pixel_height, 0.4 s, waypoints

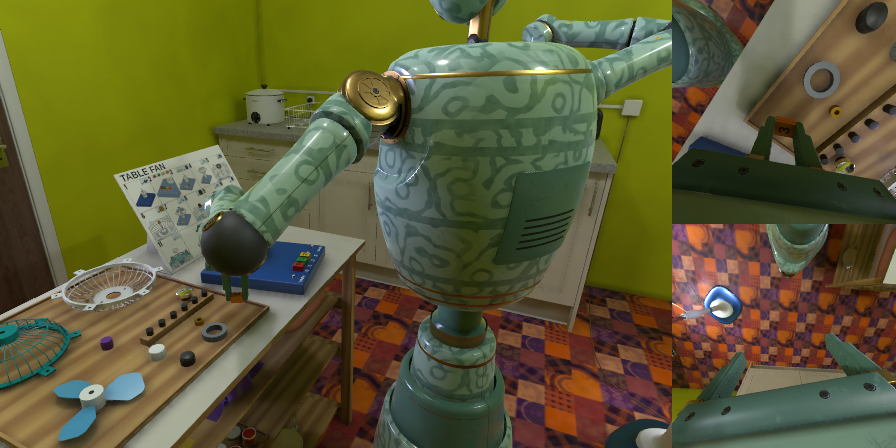R 529 172 1195, -1 100 0, -99 -1 13, 110. L -219 508 812, 0 100 1, -100 0 -5, 26. Base. Camera 573, 0 38 92, 100 0 0

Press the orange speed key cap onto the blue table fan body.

R526116401 L248277086500557499474 B500500500
